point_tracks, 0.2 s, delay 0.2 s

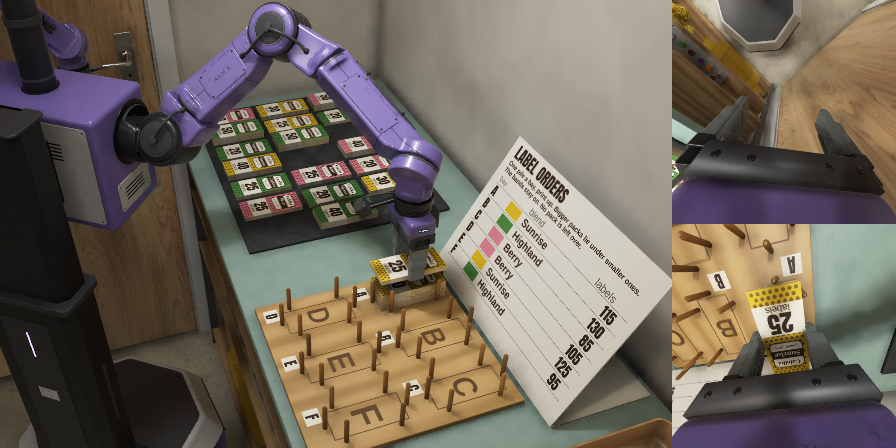R 131 69 1340, 0 79 61, -33 -57 75, 57. L -592 -237 1758, 0 79 61, -84 -34 43, 94. Base. Camera 1831, 0 -79 -62
0: (411.4, 207.7, 1.267)
1: (416.1, 274.3, 1.312)
2: (399.0, 248.4, 1.369)
10: (75.3, 77.7, 1.684)
11: (69.9, 117.0, 1.783)
12: (102.9, 130.3, 1.733)
base: (0.000, 0.000, 0.000)

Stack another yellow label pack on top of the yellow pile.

0: (411.8, 211.0, 1.272)
1: (415.4, 275.3, 1.321)
2: (400.5, 252.7, 1.371)
10: (75.1, 77.7, 1.684)
11: (69.7, 117.0, 1.783)
12: (102.8, 130.4, 1.733)
